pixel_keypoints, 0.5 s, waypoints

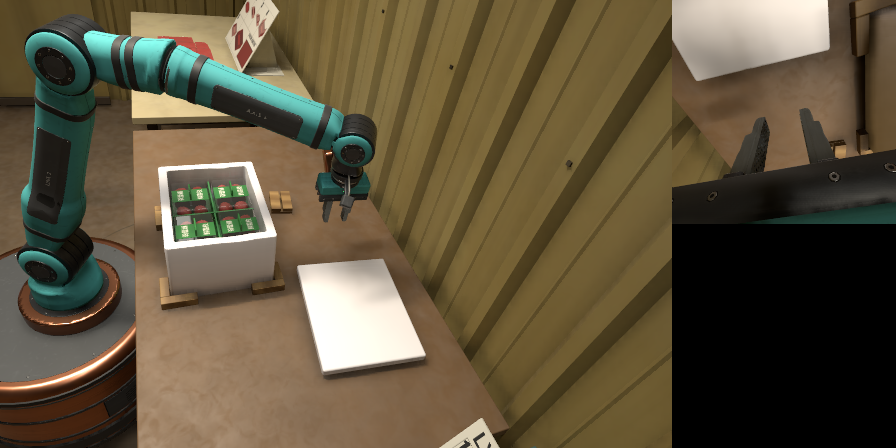R -3 -20 1029, -18 66 73, -96 6 -29, 34. Base. Camera 810, 15 -74 -65

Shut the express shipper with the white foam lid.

R517468540517516537496519538
